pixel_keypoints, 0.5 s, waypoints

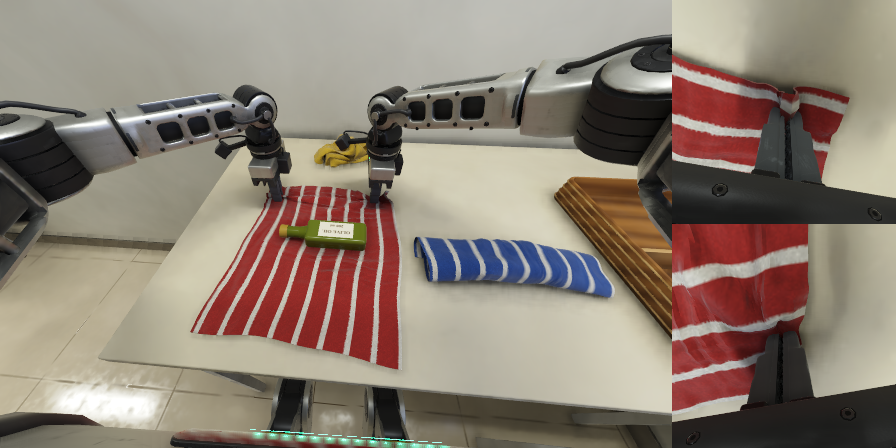R 95 -67 554, 0 66 75, 8 -75 65, 2. L -145 -72 558, 0 66 75, 8 -75 66, 2. Base. Head 3 49. Camera 385, 0 -66 -75

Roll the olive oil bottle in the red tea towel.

R546389475538459482538453474 L428387483440450481439456489 B500500500 E500500
